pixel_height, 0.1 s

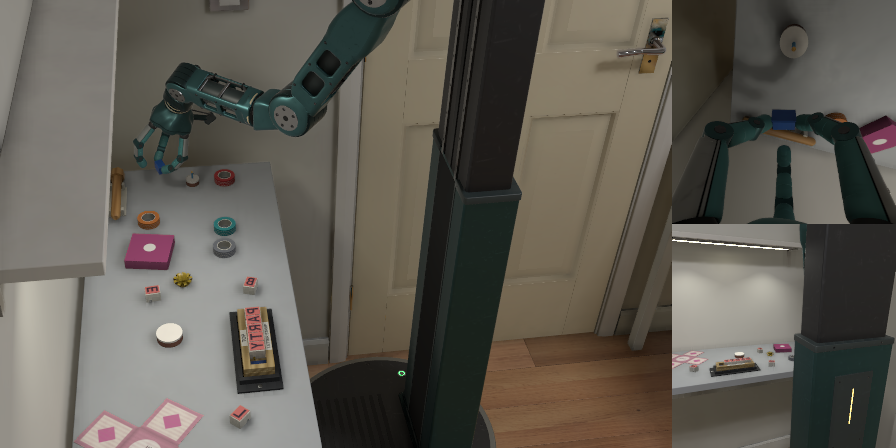R -356 1179 1683, -35 93 -13, 4 -12 -99, 37, tips 0 -24 152, 20 12 152, -28 16 152. Base. Camera 1258, 2 62 78, 100 -3 0

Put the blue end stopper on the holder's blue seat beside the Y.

R162165097517500509485t500505499i494496497m500501500 B500500500
